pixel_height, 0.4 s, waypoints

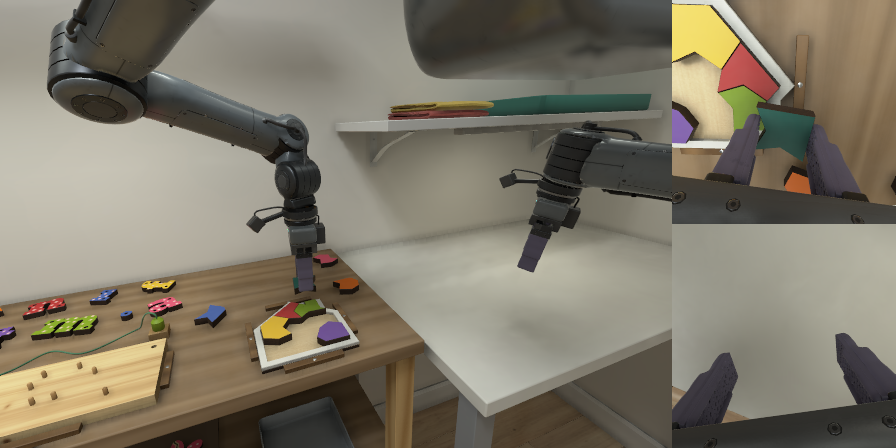R 383 266 607, -17 98 11, 57 0 82, 94. L -77 301 607, -1 100 0, -20 0 98, 45. Base. Camera 365, -1 29 96, 100 4 0

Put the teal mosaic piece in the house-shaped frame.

R529254099 L295290064500436500490 B500500500
